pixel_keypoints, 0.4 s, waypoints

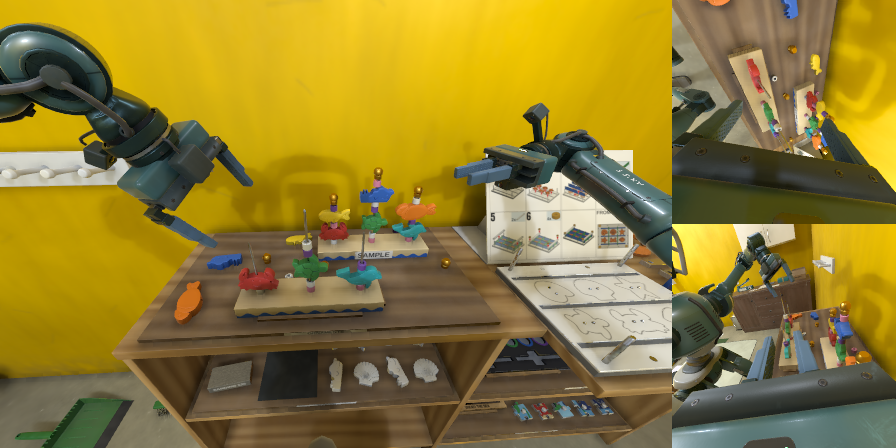R 246 -91 418, -97 23 -9, -20 -51 84, 27. L -176 -25 362, 31 53 79, 29 -85 45, 110. Base. Camera 410, 0 -86 -52

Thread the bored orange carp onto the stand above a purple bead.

R687406500 L291451665373483620346569559
